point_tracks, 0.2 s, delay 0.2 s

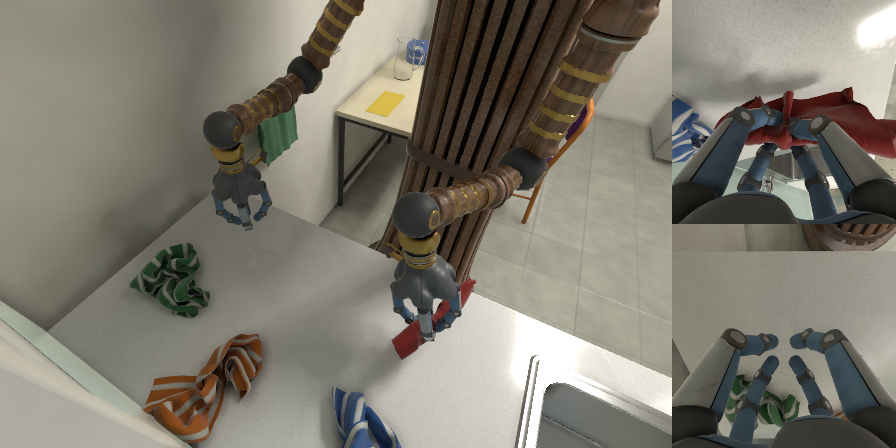R -250 -18 956, 0 67 75, 27 72 -64, 30, tips 0 -25 179, 25 0 178, 0 25 179, -25 0 178. L 203 219 743, 22 83 51, 25 -55 80, 12, tips 0 9 177, 20 5 178, -4 -22 178, -17 -3 177. Camera 1701, 0 -67 -75
0: (237.4, 184.6, 0.866)
1: (245.5, 210.3, 0.972)
2: (247.3, 222.9, 0.940)
3: (0.000, -0.025, 0.179)
4: (0.025, 0.000, 0.178)
5: (0.000, 0.025, 0.179)
6: (-0.025, 0.000, 0.178)
10: (422.8, 282.0, 0.682)
11: (427.8, 317.1, 0.756)
12: (427.4, 328.6, 0.730)
13: (0.000, 0.009, 0.177)
14: (0.020, 0.005, 0.178)
15: (-0.004, -0.022, 0.178)
16: (-0.017, -0.003, 0.177)

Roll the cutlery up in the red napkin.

6: (-0.025, 0.000, 0.179)
10: (441.8, 295.9, 0.665)
11: (450.0, 332.9, 0.730)
12: (451.7, 340.5, 0.713)
13: (0.000, 0.005, 0.175)
14: (0.009, 0.000, 0.173)
15: (0.000, -0.013, 0.174)
16: (-0.009, 0.000, 0.174)
